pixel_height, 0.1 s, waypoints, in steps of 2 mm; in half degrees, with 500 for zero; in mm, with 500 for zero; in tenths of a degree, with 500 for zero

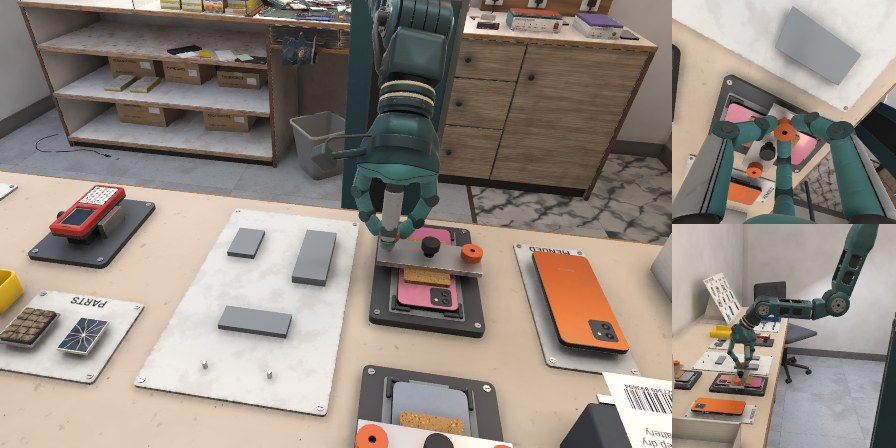R 80 342 443, 0 100 0, 18 0 98, 20, tips 0 -17 151, 16 9 152, -17 10 152. Base. Camera 1208, 2 60 80, 100 -3 0

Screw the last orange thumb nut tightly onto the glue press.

R387237428499501501485t500517491i477486485m522487487 B500500500
